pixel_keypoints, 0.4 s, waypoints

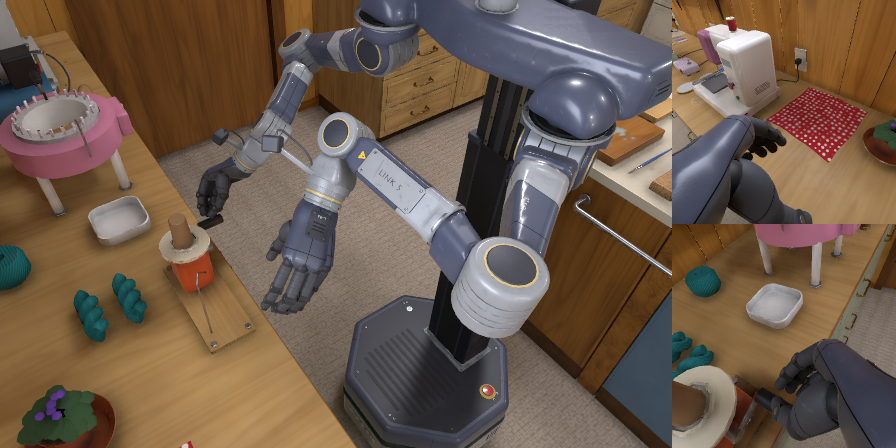R -279 -25 1168, -26 96 11, -74 -27 62, 10, tips 17 40 121, 21 62 123, 4 67 124, -12 67 122, -28 69 109. L -98 82 803, -52 62 59, -6 -72 70, 80, tips 15 1 124, 21 -94 126, 4 -94 126, -13 -95 122, -27 -92 108. Camera 925, 0 -70 -71

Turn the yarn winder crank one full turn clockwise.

R389426532383506526369497538t498480504i500506502m500502501r500503500l500502500 L474507500436541502434621498t500500500i500500500m500500500r500500500l499497498
